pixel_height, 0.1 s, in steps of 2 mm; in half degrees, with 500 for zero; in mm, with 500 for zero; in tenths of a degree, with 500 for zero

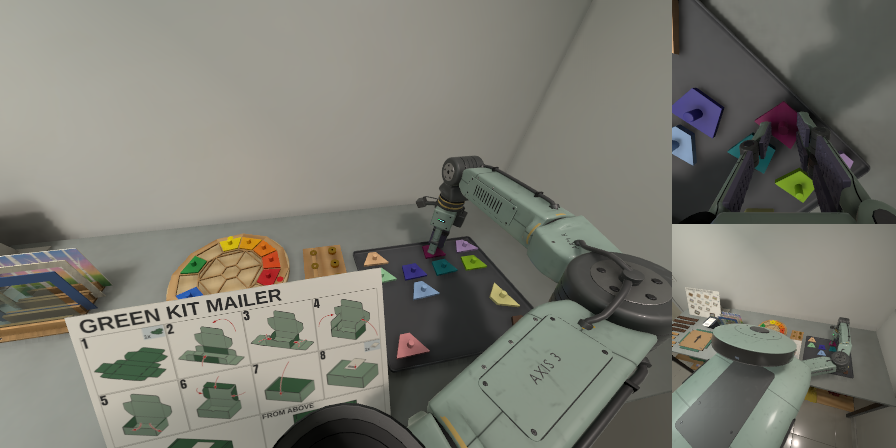R 301 509 514, 0 100 0, 60 0 80, 32. Base. Camera 1348, 0 64 77, 100 0 0

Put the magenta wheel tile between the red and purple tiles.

R434245417500500500468 B500500500
